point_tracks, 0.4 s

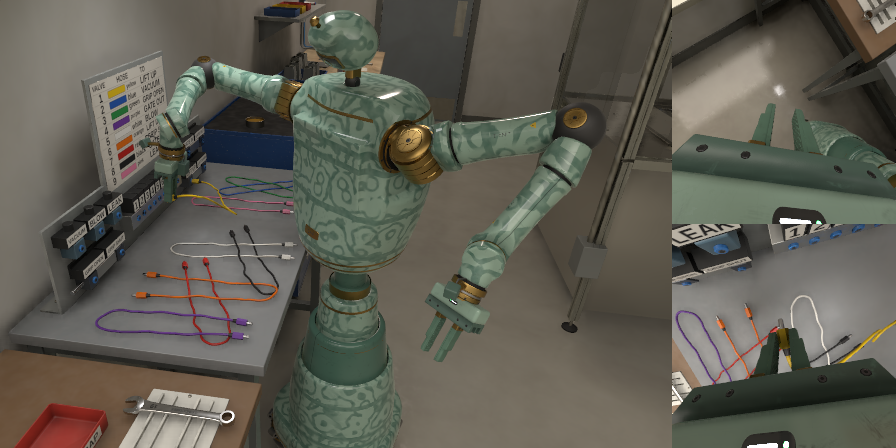R -464 -79 1409, -19 85 49, 12 -47 87, 16. L 191 246 985, -44 89 14, -60 -40 69, 25. Base. Camera 827, 5 -88 -47
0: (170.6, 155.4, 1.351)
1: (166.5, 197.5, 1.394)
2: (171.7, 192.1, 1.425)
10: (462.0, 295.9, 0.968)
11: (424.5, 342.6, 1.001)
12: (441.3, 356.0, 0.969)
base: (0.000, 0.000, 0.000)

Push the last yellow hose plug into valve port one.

0: (174.9, 179.2, 1.420)
1: (162.4, 214.0, 1.468)
2: (165.4, 210.8, 1.486)
10: (462.1, 296.2, 0.968)
11: (424.6, 342.9, 1.000)
12: (441.4, 356.2, 0.969)
